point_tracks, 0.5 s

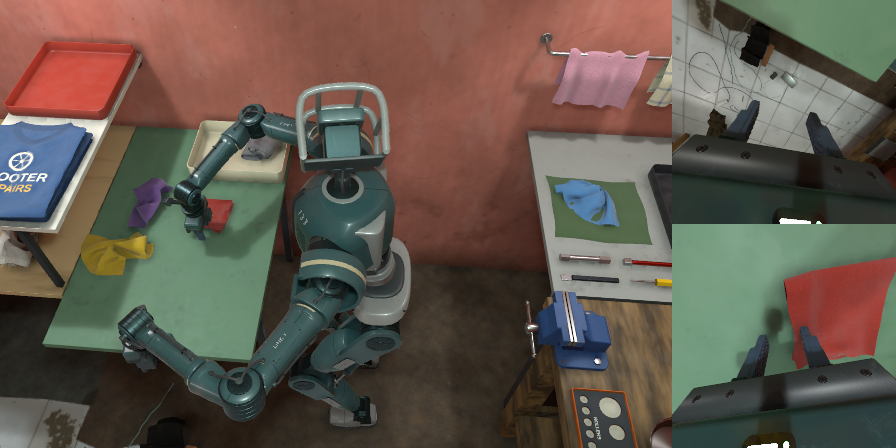R -425 19 1829, 2 52 86, 6 -86 51, 44. L -436 351 1421, 1 61 79, 100 -8 5, 66. Base. Camera 2274, -1 -61 -79
0: (193.6, 208.8, 1.726)
1: (200.3, 237.7, 1.812)
2: (203.9, 220.3, 1.846)
10: (146.2, 342.7, 1.326)
11: (176.7, 362.7, 1.423)
12: (141.7, 365.9, 1.419)
base: (0.000, 0.000, 0.000)

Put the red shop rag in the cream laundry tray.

0: (200.9, 200.4, 1.699)
1: (201.3, 231.3, 1.780)
2: (205.3, 213.1, 1.818)
10: (146.3, 342.6, 1.326)
11: (176.7, 362.6, 1.423)
12: (141.7, 365.9, 1.419)
